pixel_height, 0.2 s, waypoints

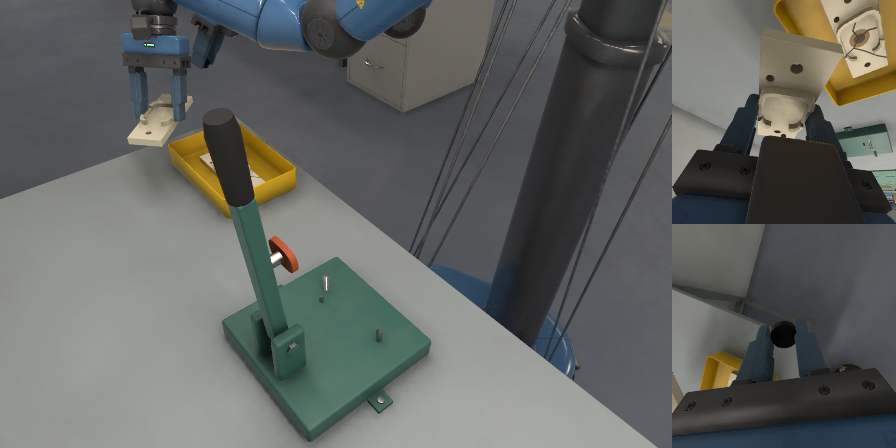R -271 457 1033, -44 90 -1, 36 19 91, 27. L -294 442 784, -5 93 -37, 99 0 -12, 55. Base. Camera 590, 0 66 75, 100 -1 0

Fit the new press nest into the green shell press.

R202057134500500500497 L160111149500500500490 B480491568
